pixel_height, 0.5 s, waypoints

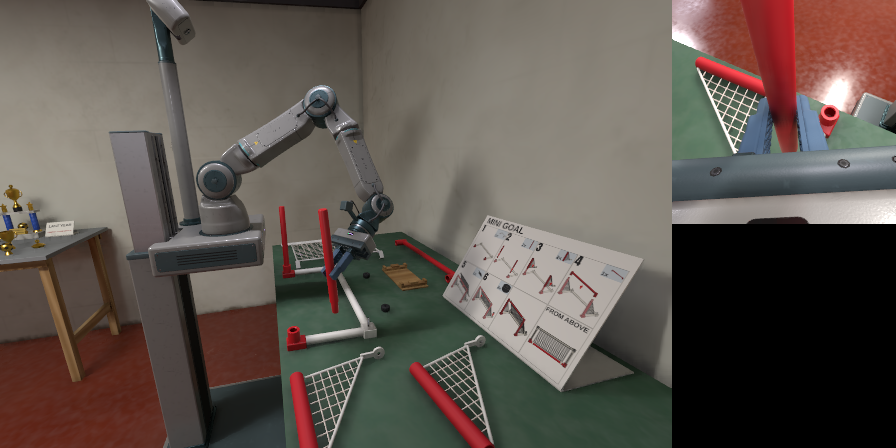R -26 287 674, -59 56 -58, -70 -1 71, 20. Base. Camera 492, -1 24 97, 100 4 0

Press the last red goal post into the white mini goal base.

R326283183492506508480 B500500500
